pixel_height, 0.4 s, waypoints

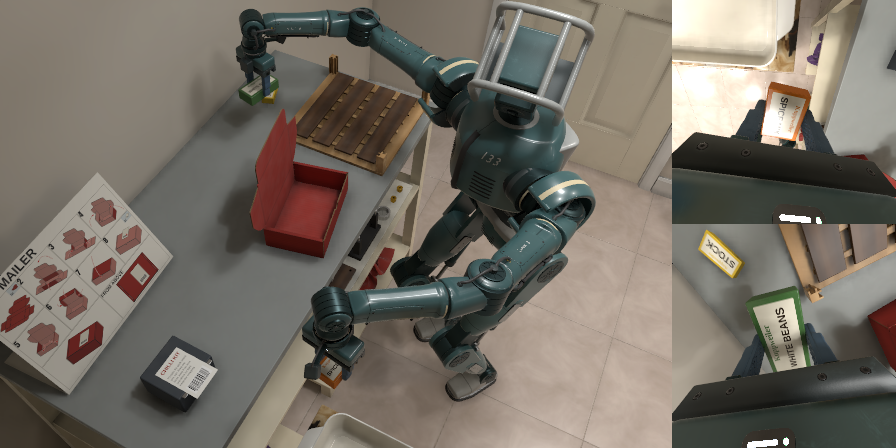R -229 1191 1429, -2 100 -1, 75 1 -66, 54. L -7 1131 532, 2 100 -2, -80 2 61, 49. Base. Camera 1365, 0 79 61, 100 0 0

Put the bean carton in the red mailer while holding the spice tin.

R282076272499470500491 L334364233500500500492 B500500500
